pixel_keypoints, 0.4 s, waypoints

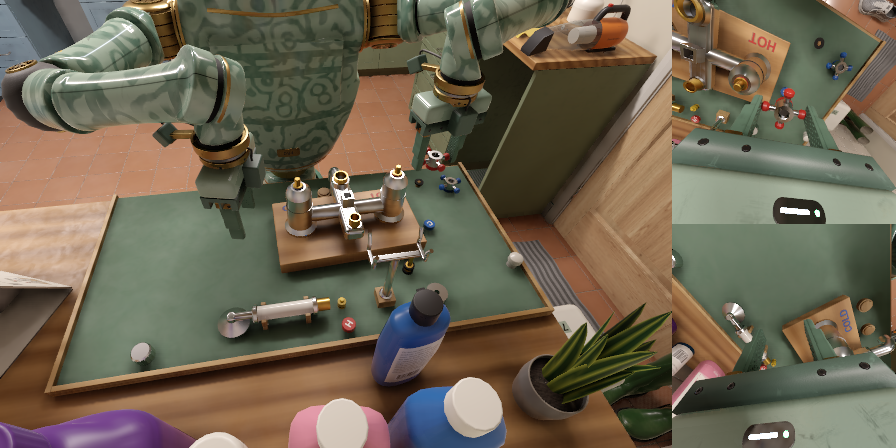R -147 -13 534, -2 65 76, 7 -76 65, 54. L 174 -116 600, -2 64 76, 93 -26 24, 58. Base. Camera 1440, 3 -65 -76

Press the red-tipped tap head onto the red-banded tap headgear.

R389395500400514500412462500 L581291453585388454547395467 B500500500
